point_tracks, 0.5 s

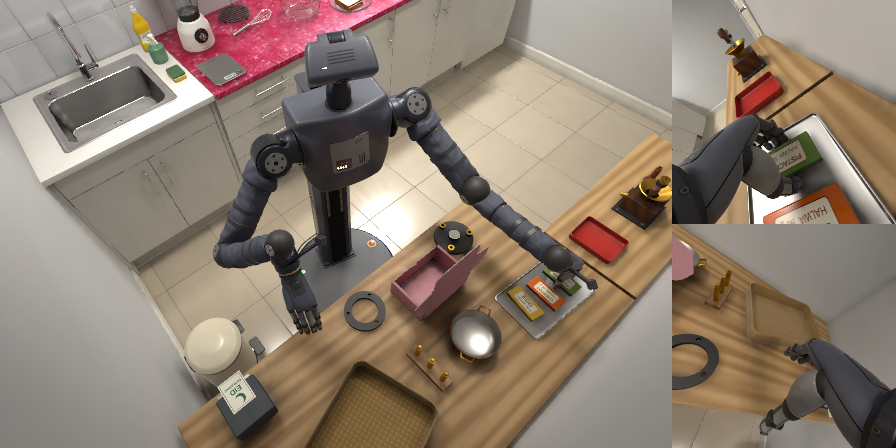R -73 232 1103, 5 57 82, 40 74 -53, 96, tips 15 -12 123, 21 106 124, 4 106 125, -13 107 122, -28 104 102. L 732 178 1290, 12 64 76, -81 50 -29, 58, tips 15 -10 125, 21 -83 126, 4 -83 125, -12 -84 122, -27 -84 109. Base. Camera 1220, -5 -57 -82
0: (303.2, 288.7, 1.005)
1: (300.7, 290.0, 1.134)
2: (316.3, 326.2, 1.072)
3: (0.015, -0.012, 0.123)
4: (0.021, 0.106, 0.124)
5: (0.004, 0.106, 0.125)
6: (-0.013, 0.107, 0.122)
7: (-0.028, 0.104, 0.102)
10: (576.0, 257.0, 1.199)
11: (555.4, 285.0, 1.279)
12: (571.0, 271.9, 1.301)
13: (0.015, -0.010, 0.125)
14: (0.021, -0.083, 0.126)
15: (0.004, -0.083, 0.125)
16: (-0.012, -0.084, 0.122)
17: (-0.027, -0.084, 0.109)
base: (0.000, 0.000, 0.000)

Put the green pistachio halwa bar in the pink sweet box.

10: (576.0, 257.0, 1.199)
11: (556.8, 283.8, 1.281)
12: (569.6, 273.1, 1.299)
13: (0.015, -0.015, 0.125)
14: (0.021, -0.073, 0.126)
15: (0.004, -0.074, 0.125)
16: (-0.012, -0.074, 0.122)
17: (-0.028, -0.074, 0.109)
